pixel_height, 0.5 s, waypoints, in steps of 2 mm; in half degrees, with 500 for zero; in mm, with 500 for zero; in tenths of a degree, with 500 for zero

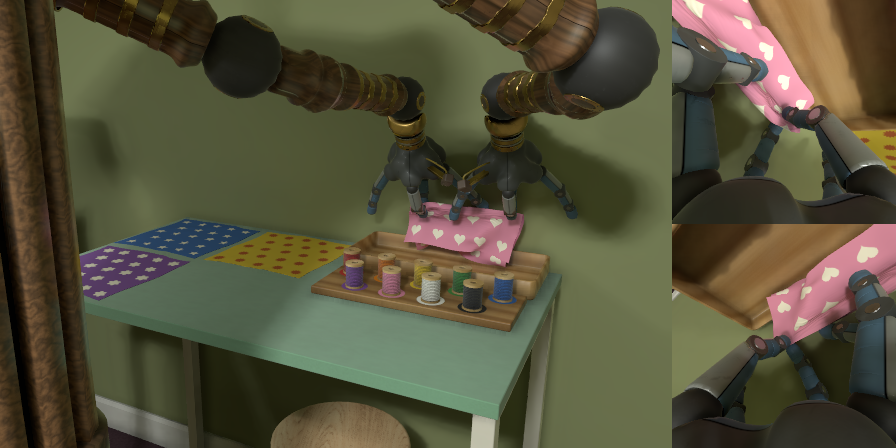R 361 322 1249, 23 87 45, 21 -49 84, 0, tips 0 0 176, 116 0 177, 0 19 177, -116 0 177. L 192 332 1335, 23 86 45, -22 49 -84, 0, tips 0 9 179, 129 0 171, 0 -10 180, -116 0 177. Base. Camera 1232, 0 27 96, 100 0 0

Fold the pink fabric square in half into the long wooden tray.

R507230439495500503501t500510493i500500500m500482490r500500500 L419224433494500503500t500484490i501500499m500524484r500500500 B500500500
